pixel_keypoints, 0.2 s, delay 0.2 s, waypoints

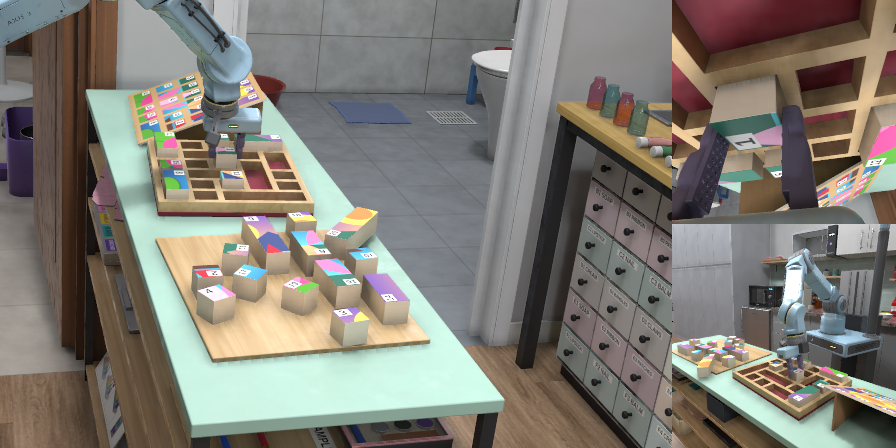R -227 -137 2104, -15 79 59, -97 -1 -23, 38. Base. Camera 763, 10 -92 -39

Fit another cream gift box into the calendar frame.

R385316502397397502361396501 B500500500
